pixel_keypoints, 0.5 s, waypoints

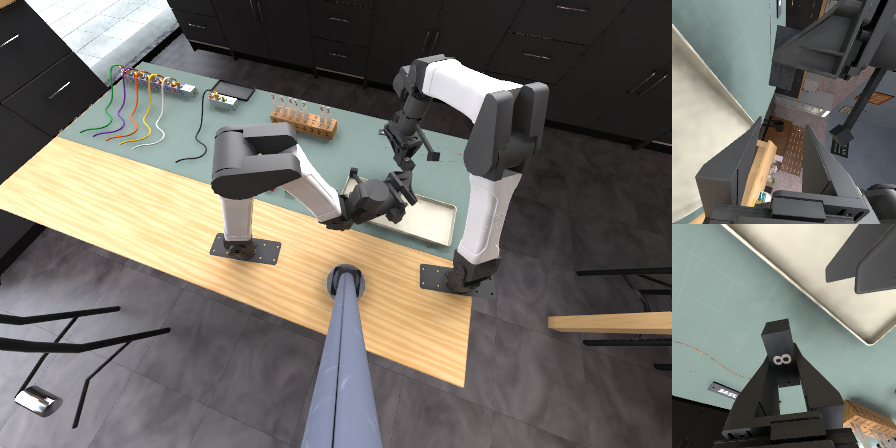R 210 -194 700, -10 44 89, -88 38 -29, 25. L 192 -124 637, 86 -33 39, 19 -49 -85, 56. Camera 622, 0 -41 -91

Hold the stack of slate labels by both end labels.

R598365473581411474573415474 L535452524574420516563445516
